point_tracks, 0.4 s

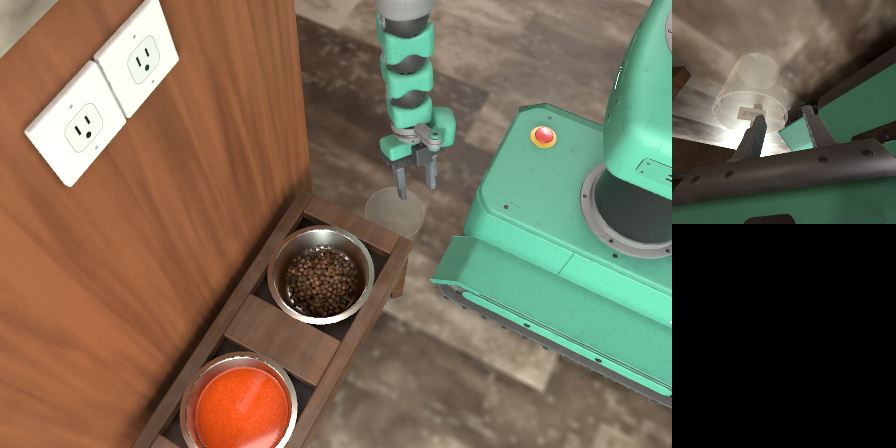R 155 -71 1222, 15 76 63, 91 -36 21, 52. Camera 1219, -1 -45 -89
0: (410.8, 132.9, 1.147)
1: (399.1, 192.5, 1.215)
2: (432.0, 179.6, 1.230)

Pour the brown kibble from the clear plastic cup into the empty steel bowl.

0: (408.9, 95.5, 1.087)
1: (397.2, 160.5, 1.154)
2: (431.7, 147.2, 1.169)
